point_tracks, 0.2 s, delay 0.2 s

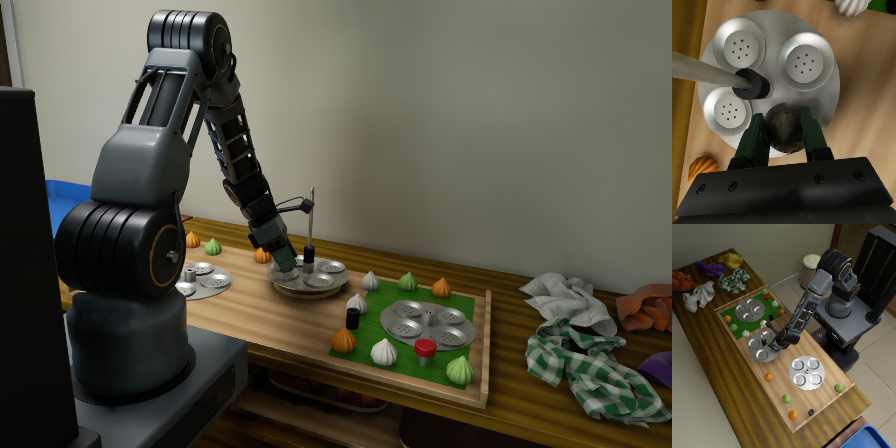R -109 78 1001, 44 84 31, 8 30 -95, 37. Base. Camera 466, 7 -95 -30
0: (260.0, 212.4, 0.964)
1: (286.7, 253.3, 1.028)
2: (286.1, 262.9, 0.975)
base: (0.000, 0.000, 0.000)

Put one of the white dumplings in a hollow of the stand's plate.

0: (260.1, 217.2, 0.967)
1: (286.7, 257.8, 1.031)
2: (286.2, 267.5, 0.978)
